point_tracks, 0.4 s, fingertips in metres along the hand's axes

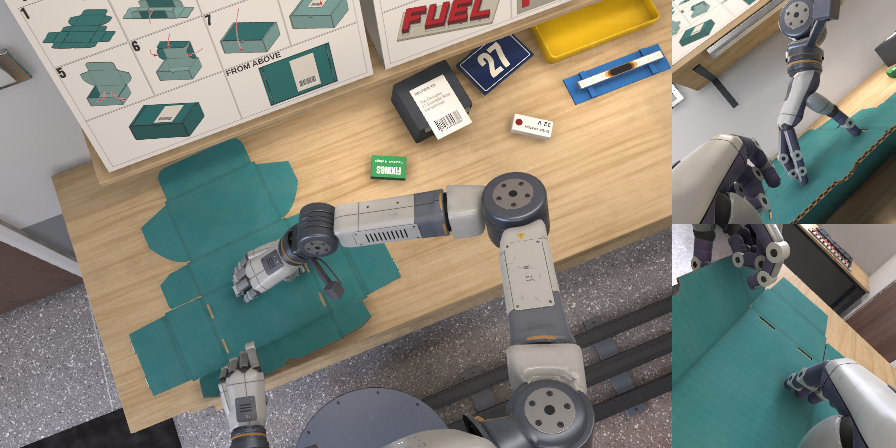R -121 113 1330, -2 24 97, -90 42 -13, 96, tips 15 -12 123, 21 106 124, 4 106 125, -13 107 122, -28 104 102. L -149 250 1265, -8 -39 92, 11 91 39, 26, tips 17 -18 107, 17 -75 108, 6 -44 74, -10 -40 66, -22 -39 60. Base. Camera 1332, -1 -24 -97
0: (267.6, 271.3, 1.214)
1: (299.4, 269.2, 1.338)
2: (244.4, 295.2, 1.323)
3 thumb: (0.015, -0.012, 0.123)
4 index: (0.021, 0.106, 0.124)
5 middle: (0.004, 0.106, 0.125)
6 ring: (-0.013, 0.107, 0.122)
7 little: (-0.028, 0.104, 0.102)
10: (251.5, 400.5, 1.155)
11: (255.6, 370.1, 1.274)
12: (251.6, 349.0, 1.256)
13 thumb: (0.017, -0.018, 0.107)
14 index: (0.017, -0.075, 0.108)
15 middle: (0.006, -0.044, 0.074)
16 ring: (-0.010, -0.040, 0.066)
17 little: (-0.022, -0.039, 0.060)
base: (0.000, 0.000, 0.000)

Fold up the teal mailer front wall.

0: (266.8, 273.0, 1.230)
1: (300.4, 270.7, 1.352)
2: (246.2, 296.6, 1.341)
3 thumb: (0.017, -0.008, 0.124)
5 middle: (0.001, 0.113, 0.126)
10: (238.3, 376.1, 1.141)
11: (243.7, 347.4, 1.260)
12: (239.5, 327.0, 1.243)
13 thumb: (0.017, -0.020, 0.106)
17 little: (-0.021, -0.040, 0.059)
